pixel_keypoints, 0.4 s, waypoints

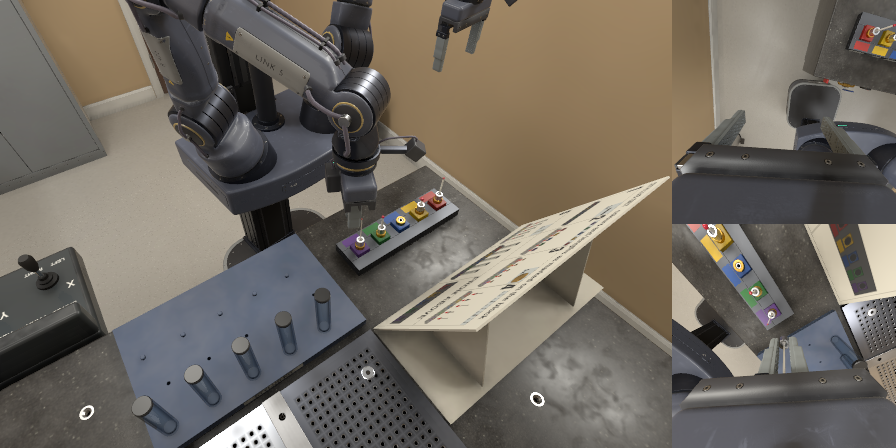R 29 -13 673, 0 64 77, 12 76 -64, 14. L 266 -376 870, 0 64 77, -74 52 -43, 110. Base. Camera 664, 0 -64 -77

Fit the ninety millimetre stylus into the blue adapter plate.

R563359546552436532558446548 L631162500599263500634234500 B500500500
